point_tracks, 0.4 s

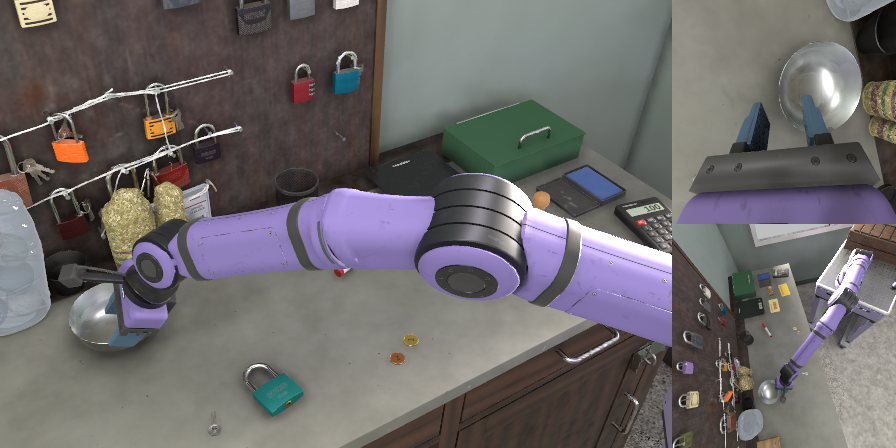R -316 147 1067, -52 57 63, -27 -81 52, 42. Camera 876, 1 -78 -63
0: (150.1, 280.1, 0.991)
1: (123.2, 341.5, 1.051)
2: (118.5, 304.3, 1.083)

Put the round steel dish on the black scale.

0: (147.7, 286.5, 1.000)
1: (121.1, 346.9, 1.060)
2: (116.5, 309.9, 1.092)
